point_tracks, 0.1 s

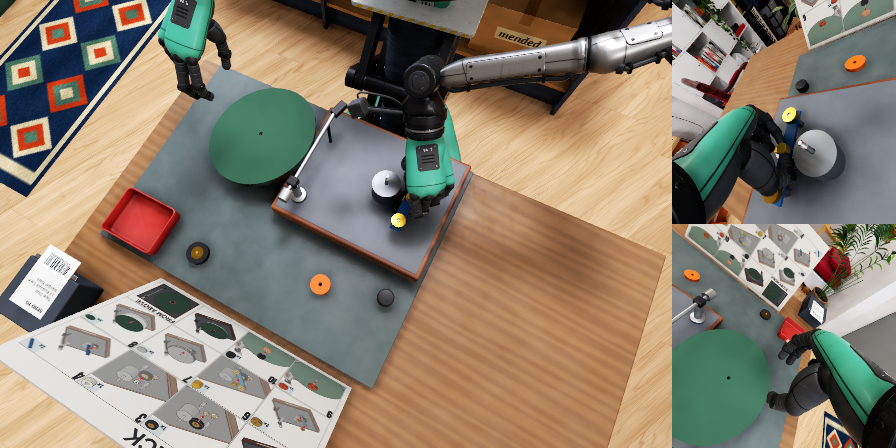R -206 -249 658, 6 30 95, -47 85 -24, 50, tips 15 14 124, 24 79 125, 6 79 125, -10 40 66, -22 39 60. L 138 -45 705, 5 37 93, -12 -92 37, 5, tips 17 -32 106, 18 -60 108, 6 -43 74, -10 -40 66, -21 -39 60. Base. Camera 1588, -6 -30 -95
0: (183.5, 19.8, 0.544)
1: (225.0, 61.0, 0.666)
2: (202.6, 92.2, 0.650)
3: (0.015, 0.014, 0.124)
4: (0.024, 0.079, 0.125)
5: (0.006, 0.079, 0.125)
6: (-0.010, 0.040, 0.066)
7: (-0.022, 0.039, 0.060)
10: (420.4, 165.1, 0.594)
11: (409.2, 192.4, 0.710)
12: (411.8, 204.6, 0.701)
13: (0.017, -0.032, 0.106)
14: (0.018, -0.060, 0.108)
15: (0.006, -0.043, 0.074)
16: (-0.010, -0.040, 0.066)
17: (-0.021, -0.039, 0.060)
base: (0.000, 0.000, 0.000)

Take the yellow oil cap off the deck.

0: (183.5, 20.0, 0.544)
1: (225.0, 61.2, 0.666)
2: (202.6, 92.4, 0.649)
4: (0.024, 0.080, 0.125)
7: (-0.021, 0.039, 0.060)
10: (420.3, 165.7, 0.595)
11: (409.5, 194.1, 0.710)
12: (411.5, 203.9, 0.703)
13: (0.019, -0.046, 0.098)
14: (0.021, -0.045, 0.099)
15: (0.006, -0.043, 0.072)
16: (-0.010, -0.040, 0.064)
17: (-0.021, -0.039, 0.058)
